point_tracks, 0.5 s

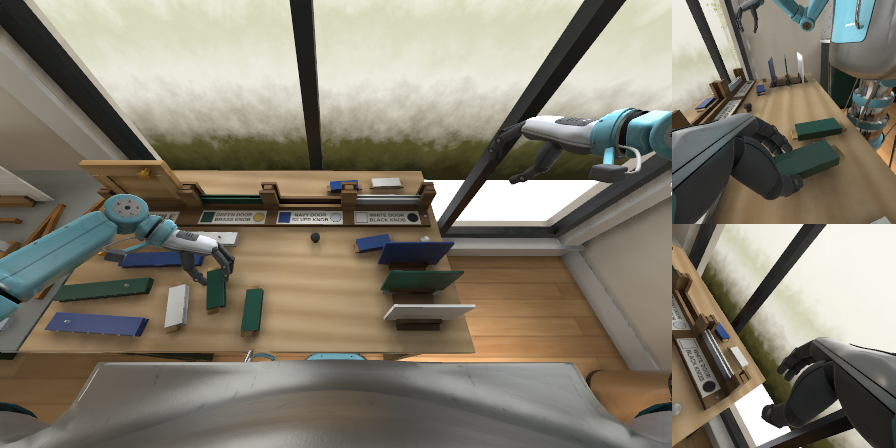R 344 -118 453, -7 39 92, -37 -87 34, 48, tips 15 15 124, 23 78 125, 6 79 126. L -298 132 550, 16 89 43, -95 26 -18, 32, tips 15 -24 124, 24 -71 125, 6 -70 125. Base. Head 0 56. Camera 571, 0 -56 -83
0: (565.3, 115.4, 0.343)
1: (515.8, 178.0, 0.442)
2: (494.8, 151.7, 0.465)
3: (0.015, 0.015, 0.124)
4: (0.023, 0.078, 0.125)
5: (0.006, 0.079, 0.126)
10: (192.2, 234.5, 0.499)
11: (202.4, 280.2, 0.545)
12: (224.6, 273.7, 0.555)
13: (0.015, -0.024, 0.124)
14: (0.024, -0.071, 0.125)
15: (0.006, -0.070, 0.125)
base: (0.000, 0.000, 0.000)
head: (0.000, 0.978)

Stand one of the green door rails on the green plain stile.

0: (565.0, 115.6, 0.343)
1: (515.6, 178.1, 0.442)
2: (494.6, 151.8, 0.465)
4: (0.024, 0.078, 0.125)
10: (186.7, 229.2, 0.480)
11: (201.0, 276.0, 0.528)
12: (217.4, 271.3, 0.535)
13: (0.017, -0.038, 0.121)
14: (0.022, -0.062, 0.124)
15: (0.006, -0.064, 0.123)
